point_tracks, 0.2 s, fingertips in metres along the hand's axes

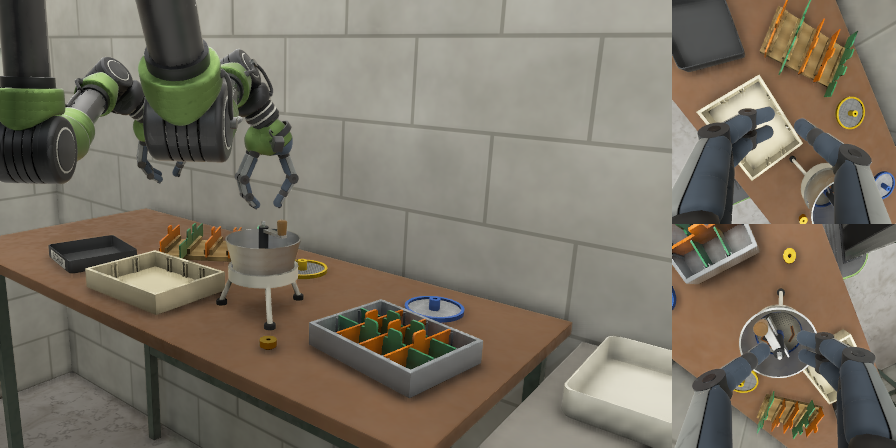R -133 -47 1191, -7 97 22, -91 3 -41, 30, tips 0 -24 146, 12 22 146, -12 23 147. L -373 -114 1379, 5 80 59, 95 -21 22, 22, tips 0 20 145, 12 -19 146, -12 -19 146. Base. Camera 497, 3 -97 -25
0: (268.0, 135.1, 1.165)
1: (277.4, 198.4, 1.202)
2: (252.3, 198.6, 1.181)
3 thumb: (0.000, -0.024, 0.146)
4 index: (0.012, 0.022, 0.146)
5 middle: (-0.012, 0.023, 0.147)
10: (153.8, 122.1, 1.308)
11: (175.3, 169.2, 1.384)
12: (156.1, 173.0, 1.375)
13 thumb: (0.000, 0.020, 0.145)
14 index: (0.012, -0.019, 0.146)
15 middle: (-0.012, -0.019, 0.146)
base: (0.000, 0.000, 0.000)

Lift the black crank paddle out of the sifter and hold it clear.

0: (266.1, 136.0, 1.198)
1: (276.2, 197.3, 1.235)
2: (251.7, 197.7, 1.217)
4 index: (0.012, 0.023, 0.146)
5 middle: (-0.012, 0.023, 0.146)
10: (153.8, 122.1, 1.308)
11: (175.2, 169.2, 1.384)
12: (156.2, 173.0, 1.375)
13 thumb: (0.000, 0.020, 0.146)
14 index: (0.012, -0.019, 0.147)
15 middle: (-0.012, -0.019, 0.147)
